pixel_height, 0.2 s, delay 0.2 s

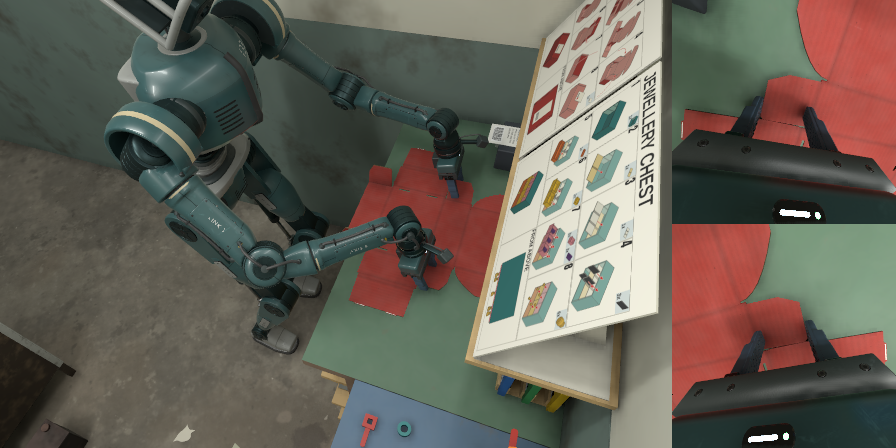R 115 1025 578, 28 96 -6, -41 6 -91, 57. L 225 1024 850, 23 96 -16, -33 -7 -94, 57. Base. Camera 1041, -9 81 59, 99 11 0

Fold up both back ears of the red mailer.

R429263043501502498499 L456181044497499499499 B500500500
